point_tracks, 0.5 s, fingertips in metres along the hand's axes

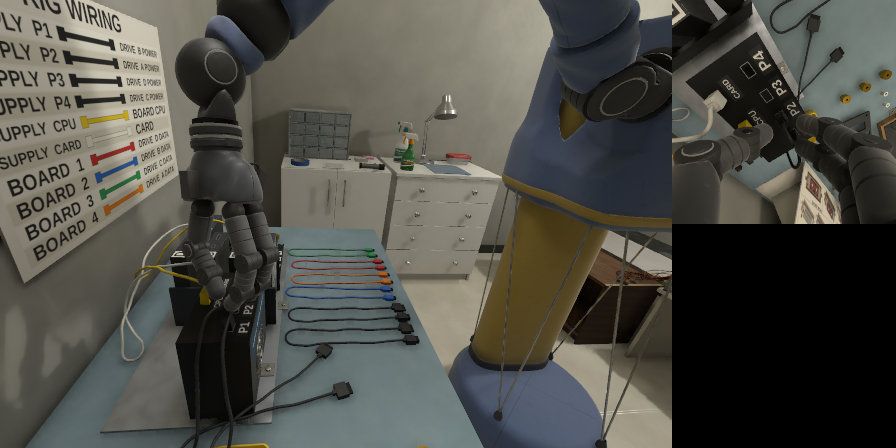R -142 85 396, 2 99 16, 87 6 -48, 24, tips 0 -24 177, 15 22 178, -15 23 179. Base. Camera 1231, 7 -91 -41
0: (220.3, 196.1, 0.377)
1: (215.9, 284.3, 0.407)
2: (239.3, 289.9, 0.386)
3 thumb: (0.000, -0.024, 0.177)
4 index: (0.015, 0.022, 0.178)
5 middle: (-0.015, 0.023, 0.179)
base: (0.000, 0.000, 0.000)

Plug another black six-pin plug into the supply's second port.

0: (220.9, 197.0, 0.382)
1: (217.4, 284.3, 0.411)
2: (238.9, 289.4, 0.391)
3 thumb: (0.000, -0.021, 0.176)
4 index: (0.015, 0.021, 0.178)
5 middle: (-0.015, 0.021, 0.178)
